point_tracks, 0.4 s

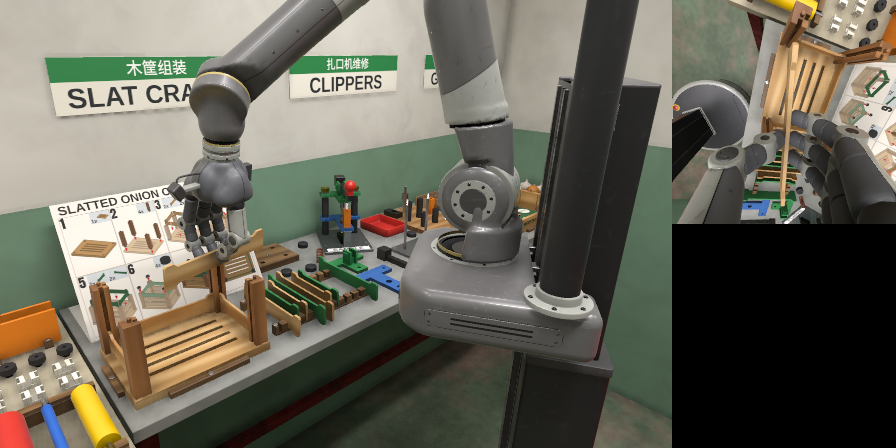R -210 46 845, -12 89 43, -79 -35 50, 1, tips 0 -9 175, 30 15 178, 0 15 178, -30 15 178. Base. Camera 570, 0 -94 -34
0: (219.6, 186.7, 0.793)
1: (222.4, 250.7, 0.839)
2: (214.6, 246.3, 0.850)
3: (0.000, -0.009, 0.175)
4: (0.030, 0.015, 0.178)
5: (0.000, 0.015, 0.178)
6: (-0.030, 0.015, 0.178)
base: (0.000, 0.000, 0.000)

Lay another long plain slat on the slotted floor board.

0: (193.8, 212.2, 0.759)
1: (198.4, 277.1, 0.807)
2: (193.1, 271.6, 0.820)
3: (0.000, 0.000, 0.170)
4: (0.030, 0.008, 0.175)
5: (0.000, 0.007, 0.175)
6: (-0.030, 0.007, 0.176)
